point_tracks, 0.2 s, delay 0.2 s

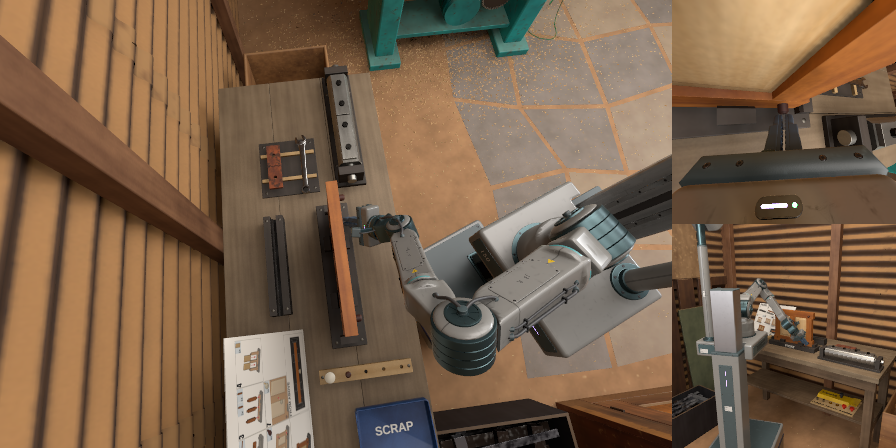R 37 -8 1054, -58 -12 80, -10 -97 -22, 3. Base. Camera 1072, 0 -29 -96
0: (373.7, 225.6, 0.957)
1: (347.5, 224.2, 1.056)
2: (346.7, 216.7, 1.051)
base: (0.000, 0.000, 0.000)

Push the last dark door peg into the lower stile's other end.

0: (383.9, 234.2, 0.946)
1: (359.1, 230.8, 1.051)
2: (356.6, 223.0, 1.041)
